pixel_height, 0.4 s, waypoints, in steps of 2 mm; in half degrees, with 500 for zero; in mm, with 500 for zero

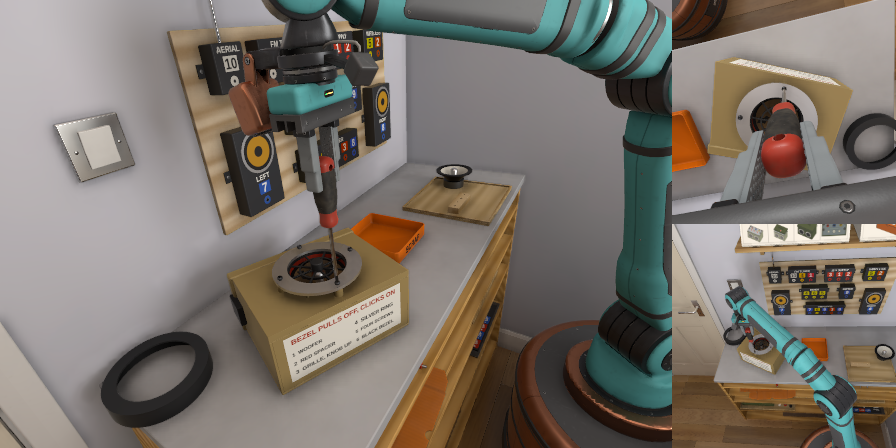R -34 162 451, 0 100 0, -56 0 -83, 30. Camera 1301, -5 46 89, 99 10 0

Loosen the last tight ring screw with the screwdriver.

R321180567500376500491
